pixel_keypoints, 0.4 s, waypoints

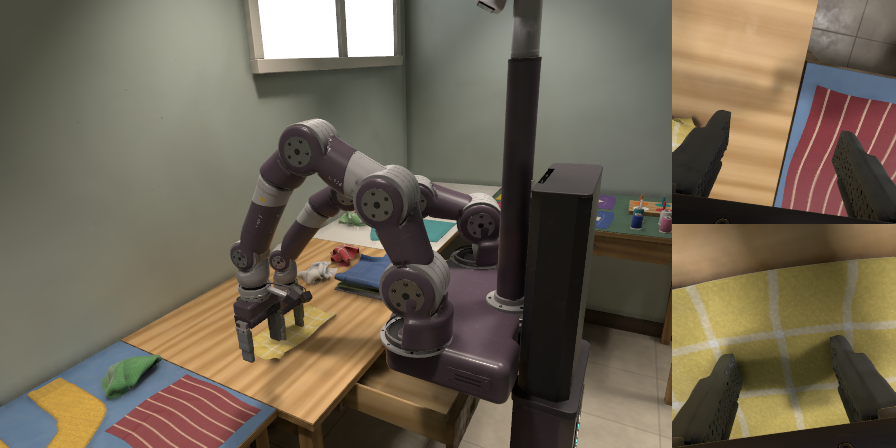R -132 302 1293, 6 94 32, -57 30 -77, 70. L -164 269 995, 6 94 32, -54 31 -79, 80. Base. Camera 1485, -7 -94 -32

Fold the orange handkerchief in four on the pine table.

R450598500463645497446664504 L420607500 B500500500
